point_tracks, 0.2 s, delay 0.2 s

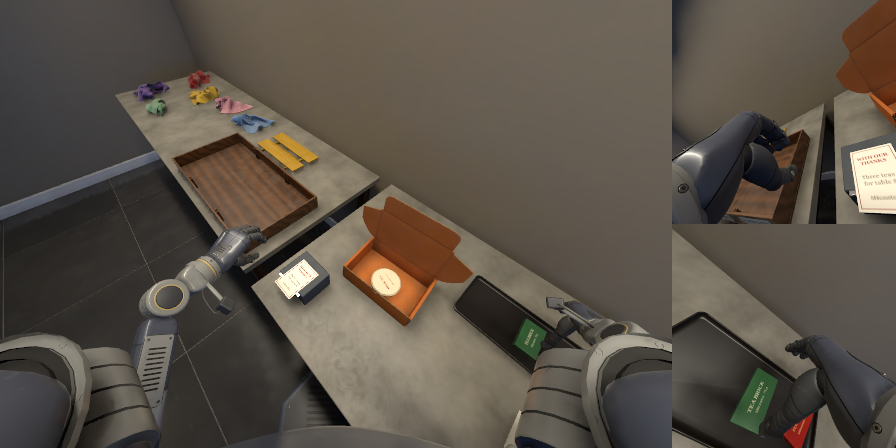R 570 267 591, 0 62 78, 71 -55 44, 96, tips 15 -17 120, 21 109 123, 4 111 122, -12 112 119, -28 109 99. L -213 66 614, 24 12 96, -37 93 -2, 30, tips 15 -24 125, 21 -69 125, 4 -69 125, -13 -70 122, -28 -72 109. Base. Head 0 52. Camera 1526, 0 -62 -78
0: (591.8, 309.7, 0.497)
1: (544.6, 341.5, 0.566)
2: (557.2, 308.4, 0.616)
3: (0.015, -0.017, 0.120)
4: (0.021, 0.109, 0.123)
5: (0.004, 0.111, 0.122)
6: (-0.012, 0.112, 0.119)
7: (-0.028, 0.109, 0.099)
10: (226.3, 246.2, 0.498)
11: (253.9, 255.5, 0.613)
12: (260.8, 238.5, 0.614)
13: (0.015, -0.024, 0.125)
14: (0.021, -0.069, 0.125)
15: (0.004, -0.069, 0.125)
16: (-0.013, -0.070, 0.122)
17: (-0.028, -0.072, 0.109)
base: (0.000, 0.000, 0.000)
head: (0.000, 0.899)

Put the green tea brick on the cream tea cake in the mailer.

0: (581.3, 316.6, 0.511)
1: (536.5, 346.9, 0.579)
2: (549.4, 314.0, 0.630)
4: (0.022, 0.112, 0.120)
5: (0.004, 0.112, 0.123)
7: (-0.028, 0.108, 0.099)
10: (226.6, 246.1, 0.498)
11: (254.2, 255.6, 0.613)
12: (261.1, 238.3, 0.614)
14: (0.021, -0.070, 0.125)
